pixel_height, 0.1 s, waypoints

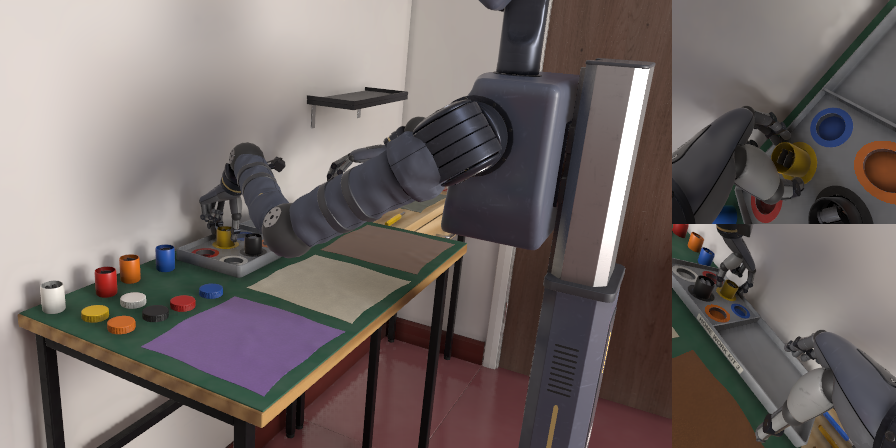R 63 419 1584, -29 96 2, -95 -29 7, 96, tips 15 -12 123, 21 106 124, 4 106 125, -13 107 122, -28 104 102. L -233 495 1422, 0 100 1, 69 0 -73, 53, tips 15 -13 124, 24 -81 126, 6 -80 125, -10 -40 65, -22 -39 59. Base. Camera 541, 2 31 95, 100 -5 0

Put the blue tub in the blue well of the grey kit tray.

R351188123500501499500t500500500 L224229052t500500500i500500500m500500500r500500501l501500500 B500500500
